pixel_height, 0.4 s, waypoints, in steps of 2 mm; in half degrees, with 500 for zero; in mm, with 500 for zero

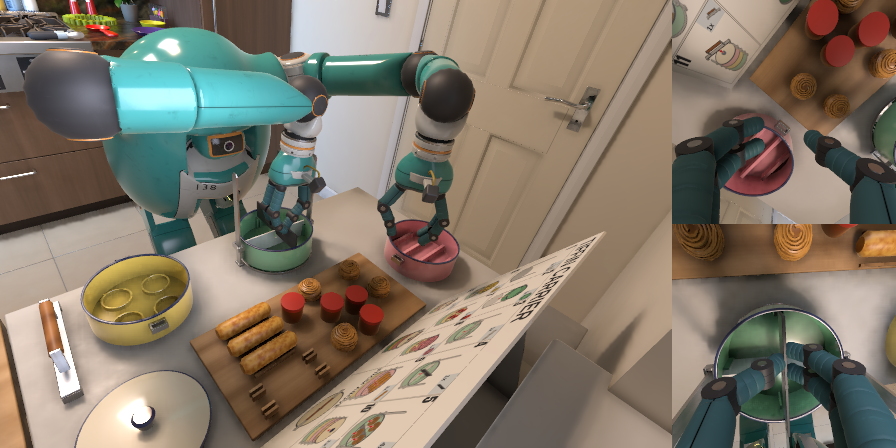R -52 400 555, -10 99 -9, -74 -14 -65, 0, tips 0 -6 145, 12 7 146, -12 7 146. L 171 353 504, 1 100 -1, -99 1 15, 37, tips 0 28 145, 12 -27 147, -12 -26 147. Camera 1283, 7 57 82, 99 -12 0

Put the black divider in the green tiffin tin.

R283226437500501500500t500530480i500476486m500475485 L407230465500500500501t500500500i500500500m500500500
